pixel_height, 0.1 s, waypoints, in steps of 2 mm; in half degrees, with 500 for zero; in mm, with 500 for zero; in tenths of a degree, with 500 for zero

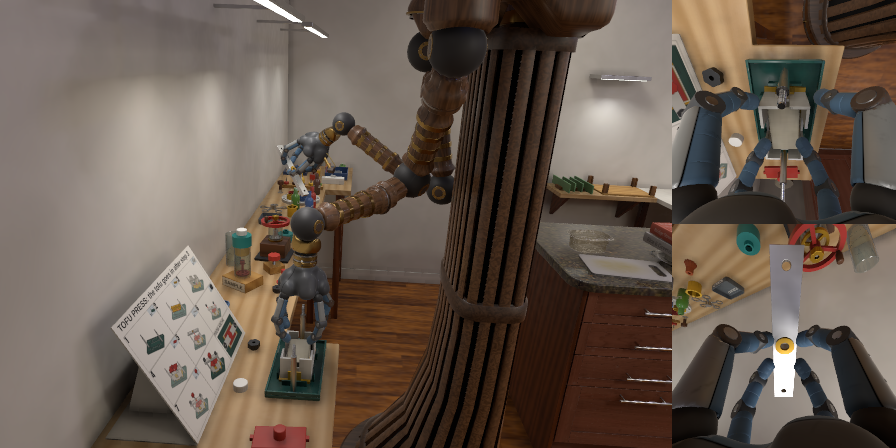R -154 403 1838, -68 64 36, -74 -59 -33, 44, tips 0 -32 178, 33 2 178, 2 32 177, -31 -2 177. L -63 662 1071, -3 100 -9, 74 9 67, 92, tips 0 69 179, 60 0 179, 0 -43 179, -40 0 179. Base. Camera 1659, 1 33 95, 100 -4 0

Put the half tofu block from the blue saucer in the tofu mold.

R291164629500499499485t502513494i482487491m487485493r514512493 L299318518500500500479t500488500i488500500m500511500r506500500 B500499499
